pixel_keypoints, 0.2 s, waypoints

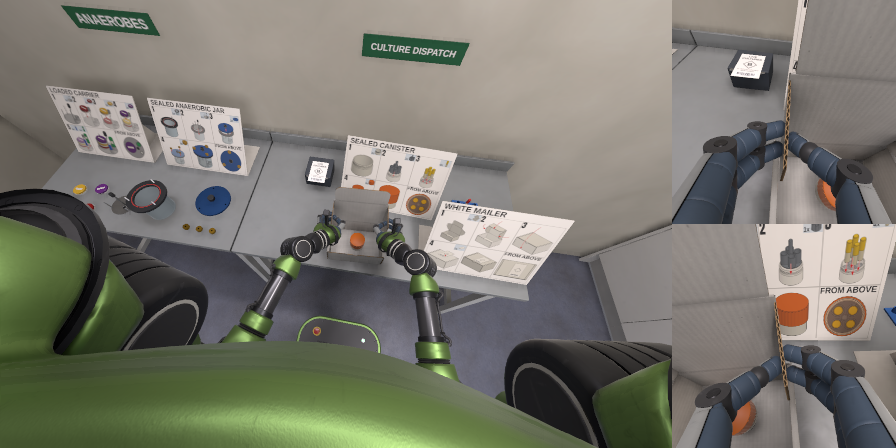R 184 0 877, 9 -48 87, 99 10 -5, 0, tips 0 -8 143, 12 6 145, -12 8 144. L -15 -24 889, 12 -47 87, 99 13 -7, 0, tips 0 9 144, 12 -6 145, -12 -6 145. Base. Camera 1789, 0 -45 -89

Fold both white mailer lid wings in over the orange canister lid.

R550525500545497500551499500t500512494i500487494m500494497 L493514499500489500494488499t500488494i500512495m500509496 B500500500
